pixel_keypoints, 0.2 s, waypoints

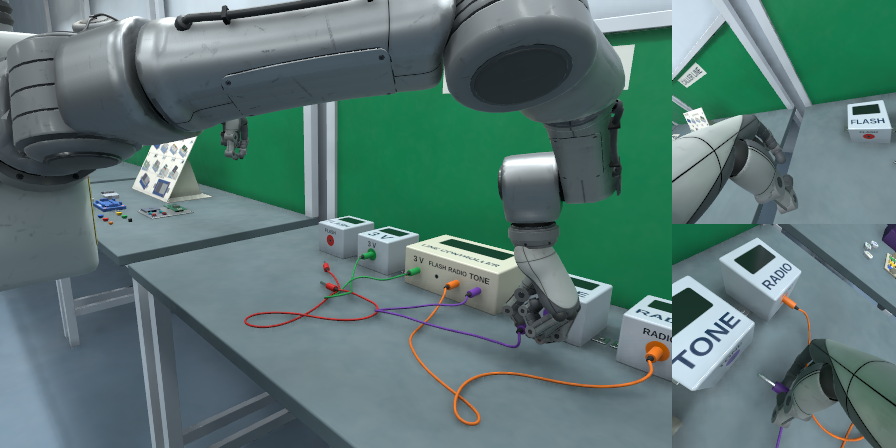R 284 161 705, -28 76 59, 58 62 -52, 0, tips 18 42 121, 19 64 122, 7 49 67, -11 47 60. L -231 -155 1086, 5 97 24, -16 24 -96, 9, tips 17 -33 122, 18 -69 124, 7 -47 80, -11 -43 71. Base. Camera 376, 0 -97 -25

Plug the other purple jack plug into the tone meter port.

R739571546691642542701656542t504535478i508466475m500499501r500499500 L396323500399402497404400503t501500500i500500500m500500499r500500500 B500500500
